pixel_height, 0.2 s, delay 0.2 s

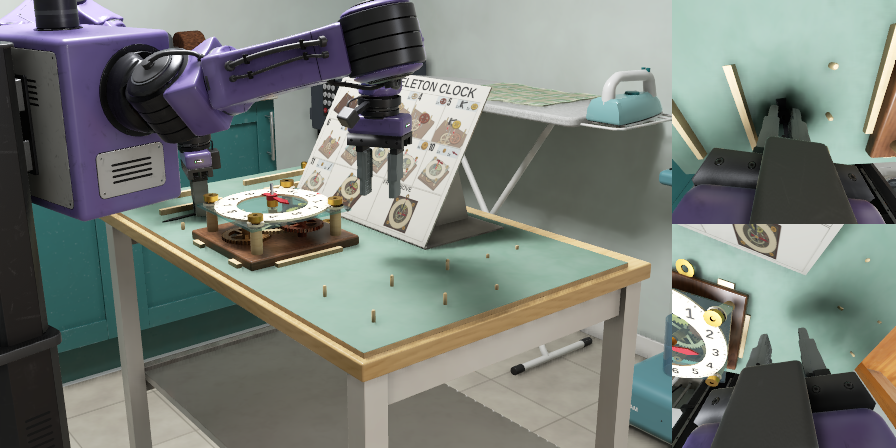R 63 370 1372, 0 100 0, 90 0 -43, 40. L -279 477 1652, 4 100 3, 30 2 -95, 18. Base. Camera 501, -1 30 95, 100 2 0

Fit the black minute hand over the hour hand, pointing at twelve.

R379187131 L192185065498500501482 B500500500
